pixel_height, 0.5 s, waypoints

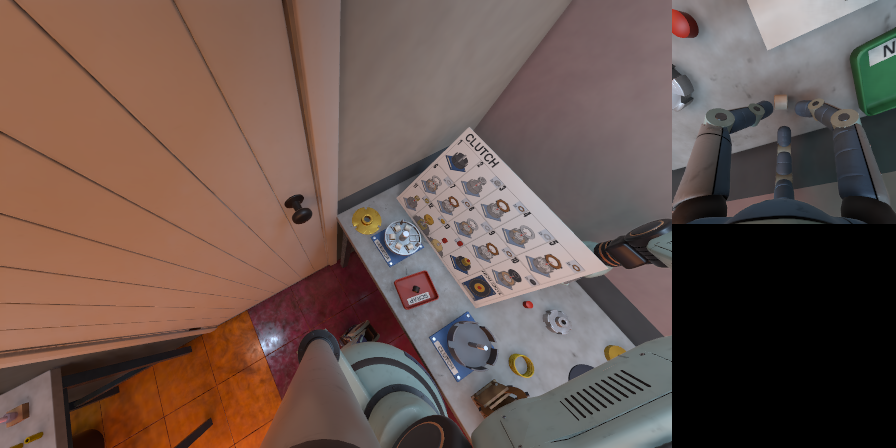R 650 678 126, 0 100 0, 39 0 92, 30, tips 0 -23 146, 20 11 146, -20 12 146. Base. Camera 719, 0 93 36, 100 0 0

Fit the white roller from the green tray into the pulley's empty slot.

R545268022500497500501t500500500i500500500m500500500 B500500500
